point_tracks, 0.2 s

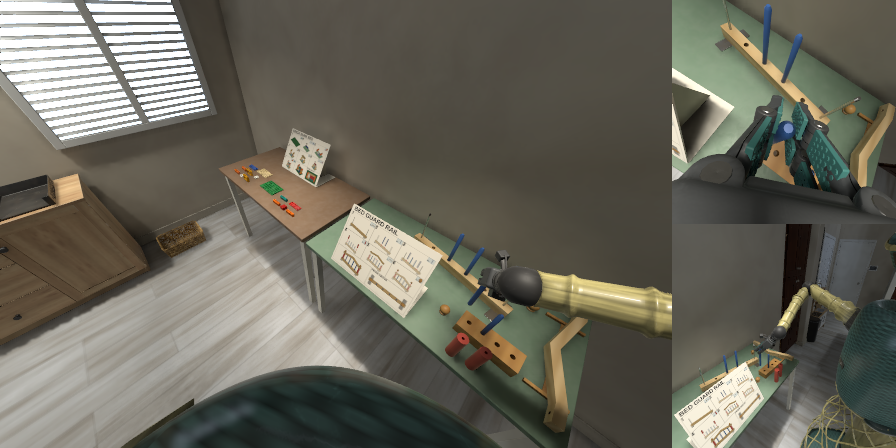R 484 176 714, 31 17 94, 88 31 -35, 14. Base. Camera 883, 0 -73 -68
0: (501.5, 281.0, 0.602)
1: (481.0, 276.1, 0.720)
2: (493.0, 280.4, 0.708)
base: (0.000, 0.000, 0.000)

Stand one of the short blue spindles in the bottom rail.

0: (488.0, 264.7, 0.641)
1: (472.5, 263.0, 0.757)
2: (479.1, 265.2, 0.751)
